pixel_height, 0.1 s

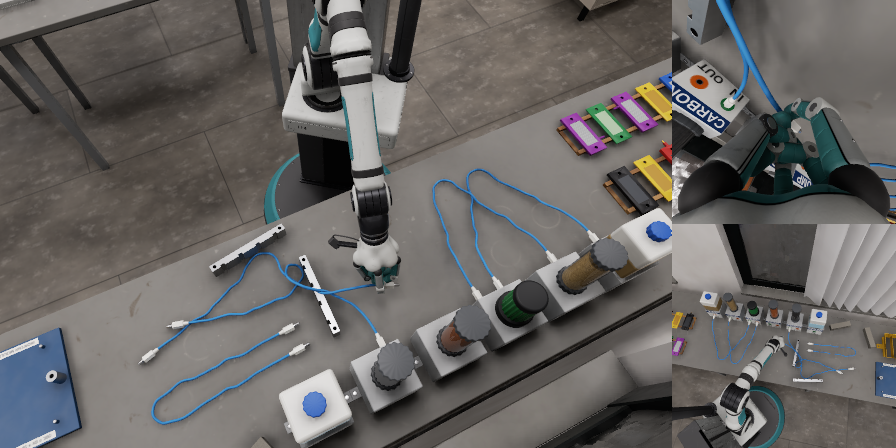R 102 1027 335, 12 89 -43, 95 2 32, 23, tips 0 25 106, 9 1 143, -15 -19 78, 4 -8 125, -9 1 142. Base. Camera 1097, 0 90 43, 100 0 0

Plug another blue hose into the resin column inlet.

R386272074513511492507t500503493i479502485m503502515r507492485l521502485 B500500500
